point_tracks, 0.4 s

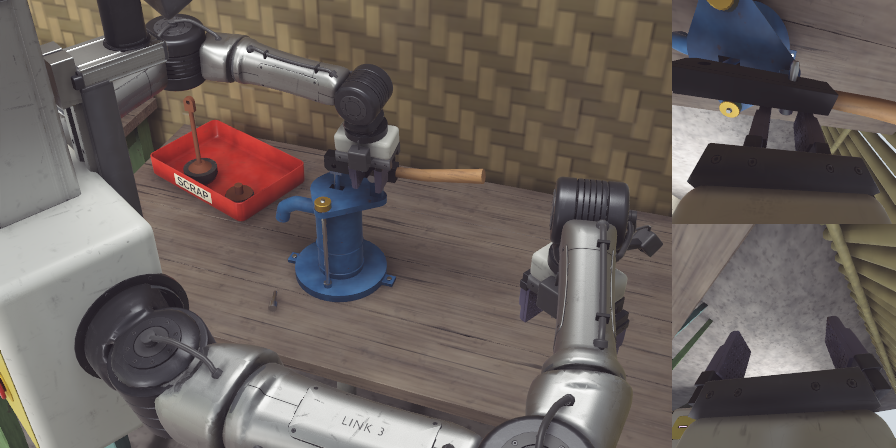R 273 125 1000, 4 79 62, 62 46 -64, 94. L 57 -76 1435, 8 71 70, 93 20 -32, 30. Base. Camera 1083, -4 -79 -62
0: (580.8, 251.0, 0.926)
1: (529.9, 303.8, 1.036)
2: (606.6, 356.6, 0.964)
10: (364.7, 121.1, 1.351)
11: (382.9, 180.5, 1.427)
12: (354.9, 175.0, 1.443)
base: (0.000, 0.000, 0.000)

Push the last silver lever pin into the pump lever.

10: (358.6, 109.8, 1.333)
11: (377.8, 170.5, 1.409)
12: (349.3, 165.6, 1.424)
